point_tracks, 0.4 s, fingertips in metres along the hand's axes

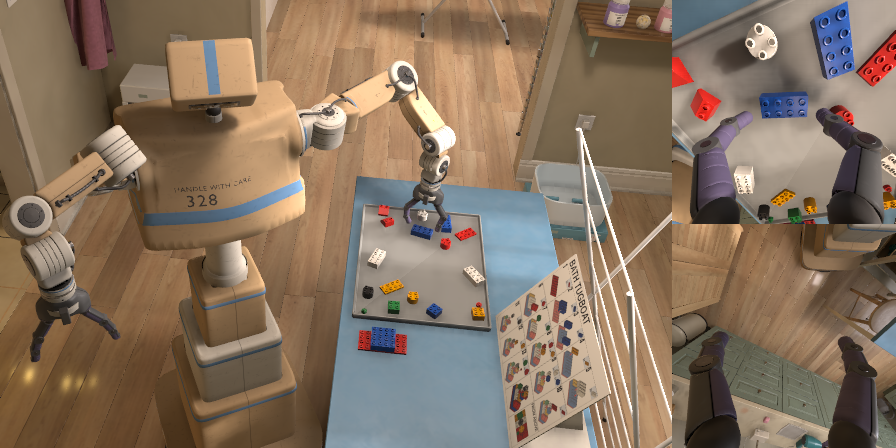R -499 231 1317, -5 75 66, 92 -23 33, 126, tips 0 -74 146, 0 74 147. L 268 -1 2112, -5 75 66, 93 28 -25, 75, tips 0 46 146, 0 -45 147. Base. Camera 1431, 5 -75 -66
0: (61.5, 301.0, 1.238)
1: (34.6, 354.3, 1.293)
2: (113.9, 332.6, 1.341)
3 thumb: (0.000, -0.074, 0.146)
4 index: (0.000, 0.074, 0.147)
10: (427.7, 192.1, 2.033)
11: (437.1, 226.9, 2.100)
12: (407.4, 218.3, 2.124)
13 thumb: (0.000, 0.046, 0.146)
14 index: (0.000, -0.045, 0.147)
base: (0.000, 0.000, 0.000)

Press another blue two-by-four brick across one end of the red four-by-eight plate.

0: (61.6, 301.1, 1.238)
1: (34.7, 354.4, 1.293)
2: (114.0, 332.7, 1.341)
10: (427.1, 193.3, 2.037)
11: (436.6, 228.0, 2.104)
12: (406.8, 219.4, 2.127)
13 thumb: (0.000, 0.047, 0.146)
14 index: (0.000, -0.046, 0.147)
